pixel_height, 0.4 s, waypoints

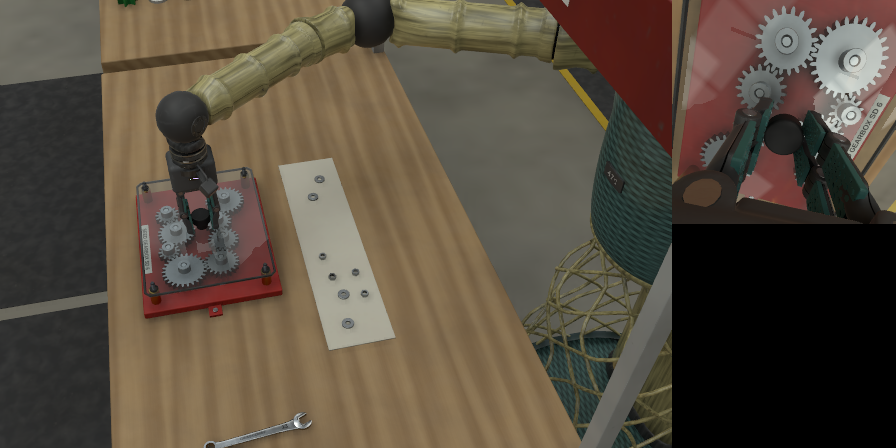R -252 1010 1032, 1 100 0, -96 1 -28, 33. Base. Camera 1090, 0 71 71, 100 0 0

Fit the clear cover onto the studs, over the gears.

R199215079500500499510 B500500500
